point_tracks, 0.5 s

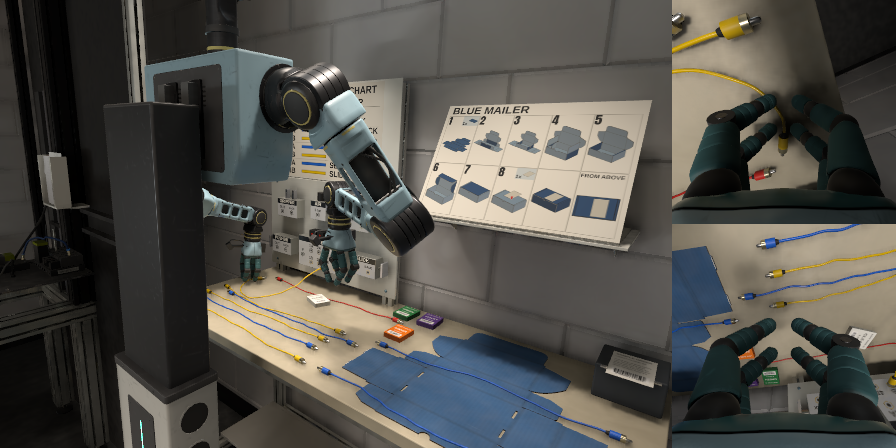R 6 140 1090, -2 98 21, -65 -17 74, 15, tips 19 -16 131, 19 15 131, -19 16 131, -19 -15 131. L -312 189 1492, -12 98 16, -41 -20 89, 15, tips 18 15 131, 19 -16 131, -19 -16 131, -19 15 131. Base. Camera 520, 2 -98 -21
0: (338.2, 231.9, 1.065)
1: (341.7, 278.3, 1.077)
2: (333.0, 274.7, 1.103)
3: (0.019, -0.016, 0.131)
4: (0.019, 0.015, 0.131)
5: (-0.019, 0.016, 0.131)
6: (-0.019, -0.015, 0.131)
10: (251.0, 243.1, 1.472)
11: (247.0, 274.1, 1.507)
12: (249.1, 277.1, 1.476)
13: (0.018, 0.015, 0.131)
14: (0.019, -0.016, 0.131)
15: (-0.019, -0.016, 0.131)
16: (-0.019, 0.015, 0.131)
base: (0.000, 0.000, 0.000)

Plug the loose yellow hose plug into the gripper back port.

0: (338.3, 232.0, 1.064)
1: (341.7, 278.3, 1.077)
2: (333.1, 274.8, 1.102)
3: (0.019, -0.015, 0.132)
6: (-0.019, -0.016, 0.131)
10: (251.2, 244.2, 1.472)
11: (247.2, 275.1, 1.508)
12: (249.3, 278.2, 1.477)
14: (0.019, -0.015, 0.131)
15: (-0.019, -0.015, 0.131)
